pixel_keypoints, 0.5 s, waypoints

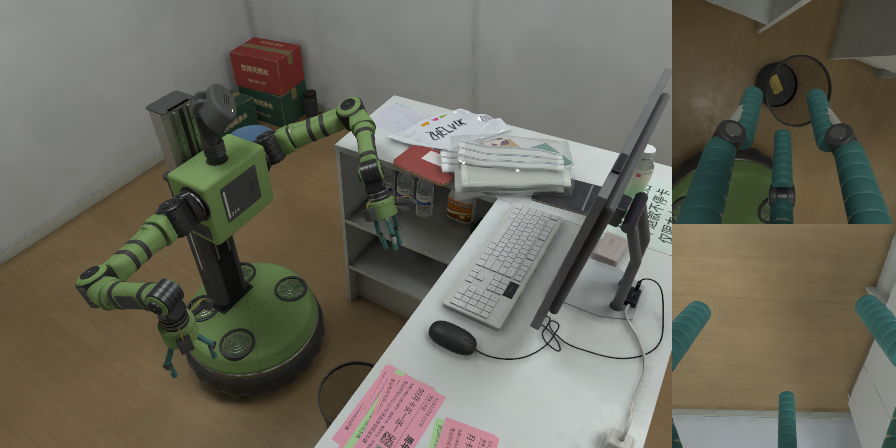R -357 331 1298, 7 75 66, 100 -5 -6, 102. L 172 61 1578, 31 92 23, 12 20 -97, 37. Camera 1858, -7 -75 -66

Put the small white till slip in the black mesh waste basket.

R343653500331699500382697500 L560370509578426519568423515
